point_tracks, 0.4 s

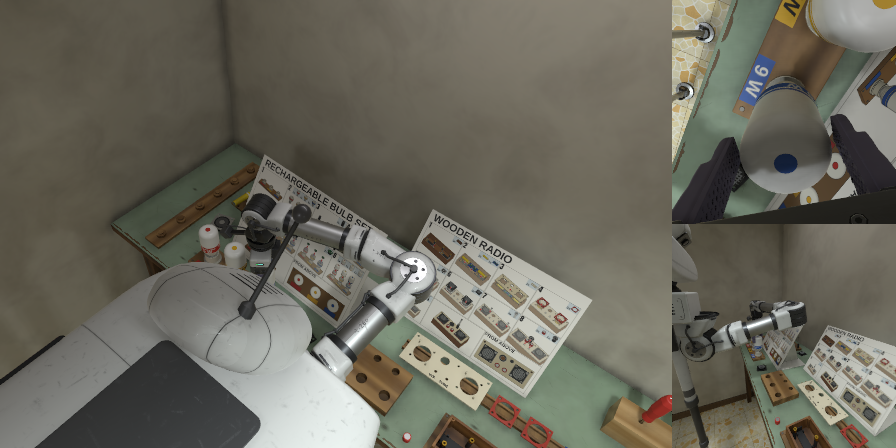R -185 123 1305, -7 67 74, -3 -74 67, 69. Base. Camera 1199, 7 -67 -74
0: (260.4, 241.1, 1.217)
1: (260.8, 286.2, 1.275)
2: (263.1, 257.8, 1.335)
base: (0.000, 0.000, 0.000)

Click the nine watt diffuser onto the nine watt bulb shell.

0: (260.0, 236.8, 1.207)
1: (260.0, 287.7, 1.255)
2: (263.2, 249.4, 1.336)
